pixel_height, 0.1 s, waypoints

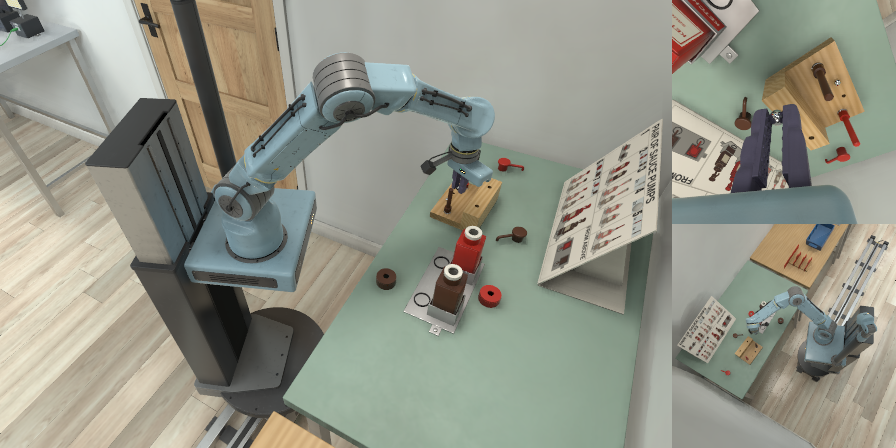R 267 748 850, 0 100 0, -56 0 83, 11. Base. Camera 925, -3 72 70, 100 4 0

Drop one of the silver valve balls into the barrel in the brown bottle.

R456207183500525500496 B500500500
